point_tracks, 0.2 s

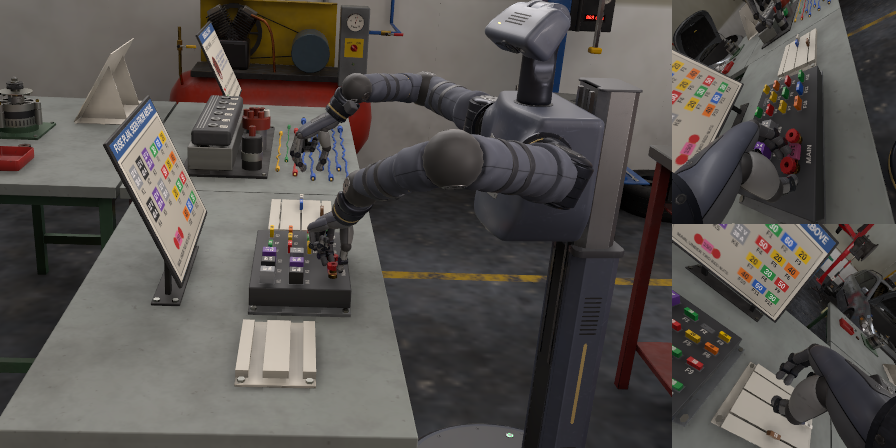R -62 -145 2020, -5 94 35, -100 -3 -5, 23, tips 14 28 124, 24 66 125, 6 65 125, -10 40 66, -22 39 60. L -4 80 1706, -4 94 34, 57 30 -77, 30, tips 15 -24 124, 23 -69 125, 6 -69 125, -10 -41 63, -22 -40 56. Base. Camera 1554, 5 -94 -35
0: (311.8, 117.4, 1.978)
1: (318.7, 165.1, 2.021)
2: (301.5, 164.5, 2.019)
3: (0.014, 0.028, 0.124)
4: (0.024, 0.066, 0.125)
5: (0.006, 0.065, 0.125)
6: (-0.010, 0.040, 0.066)
7: (-0.022, 0.039, 0.060)
10: (335.2, 207.2, 1.665)
11: (339.7, 265.2, 1.687)
12: (326.4, 257.1, 1.725)
13: (0.015, -0.024, 0.124)
14: (0.023, -0.069, 0.125)
15: (0.006, -0.069, 0.125)
16: (-0.010, -0.041, 0.063)
17: (-0.022, -0.040, 0.056)
base: (0.000, 0.000, 0.000)

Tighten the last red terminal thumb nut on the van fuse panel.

0: (311.7, 117.5, 1.978)
1: (318.6, 165.1, 2.020)
2: (301.5, 164.6, 2.018)
3: (0.015, 0.028, 0.124)
7: (-0.022, 0.039, 0.059)
10: (335.1, 207.2, 1.665)
11: (341.9, 264.6, 1.691)
12: (324.2, 257.8, 1.722)
13: (0.015, -0.023, 0.125)
15: (0.006, -0.068, 0.125)
16: (-0.010, -0.041, 0.065)
17: (-0.022, -0.040, 0.057)
